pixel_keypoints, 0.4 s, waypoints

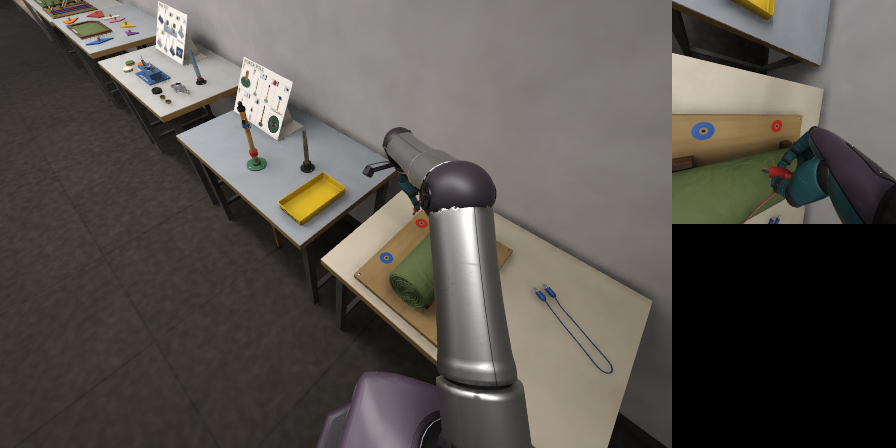R 250 -60 886, 44 86 25, 12 -33 94, 4, tips 16 33 124, 16 59 126, 7 45 63, -10 43 56, -22 42 51. Base. Camera 895, 0 -62 -79

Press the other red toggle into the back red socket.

R560433586580467617580463603t502516495i503484494m500500500r500501499l500500500
